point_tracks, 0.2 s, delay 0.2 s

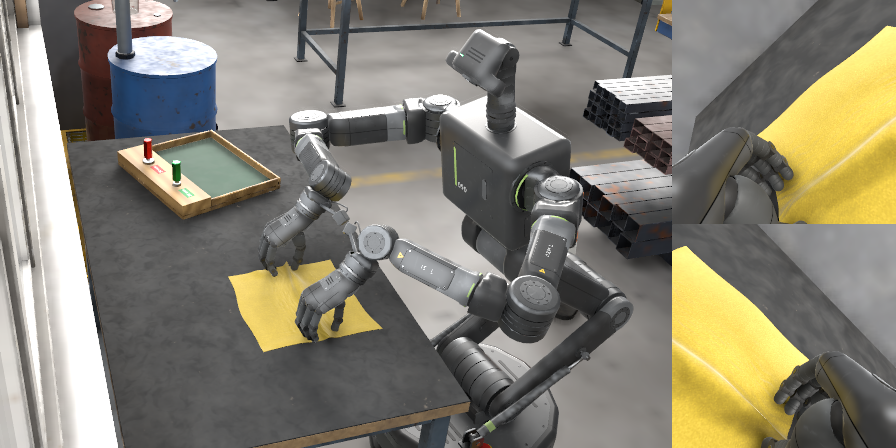R -117 96 1838, -9 83 55, -90 17 -41, 32, tips 15 19 125, 21 68 126, 4 64 126, -12 62 122, -28 66 109. L -36 208 1670, -8 87 49, 94 -11 33, 39, tips 15 -12 124, 21 -68 125, 4 -64 126, -12 -63 122, -28 -67 109. Base. Camera 1074, 8 -85 -53
0: (284.7, 221.3, 1.771)
1: (292.4, 264.2, 1.848)
2: (270.6, 268.8, 1.827)
3: (0.015, 0.019, 0.125)
4: (0.021, 0.068, 0.126)
5: (0.004, 0.064, 0.126)
6: (-0.012, 0.062, 0.122)
7: (-0.028, 0.066, 0.109)
10: (321.1, 276.9, 1.610)
11: (331.0, 324.8, 1.680)
12: (302.9, 329.2, 1.660)
13: (0.015, -0.012, 0.124)
14: (0.021, -0.068, 0.125)
15: (0.004, -0.064, 0.126)
16: (-0.012, -0.063, 0.122)
17: (-0.028, -0.067, 0.109)
base: (0.000, 0.000, 0.000)

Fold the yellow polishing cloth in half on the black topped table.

0: (283.9, 222.3, 1.772)
1: (289.2, 265.6, 1.847)
2: (272.3, 269.2, 1.830)
3: (0.015, 0.022, 0.124)
4: (0.021, 0.060, 0.126)
5: (0.004, 0.054, 0.125)
6: (-0.012, 0.053, 0.122)
7: (-0.027, 0.058, 0.109)
10: (320.9, 277.9, 1.611)
11: (329.0, 326.0, 1.679)
12: (305.2, 329.9, 1.662)
14: (0.021, -0.059, 0.125)
15: (0.004, -0.056, 0.125)
16: (-0.012, -0.055, 0.122)
17: (-0.028, -0.059, 0.109)
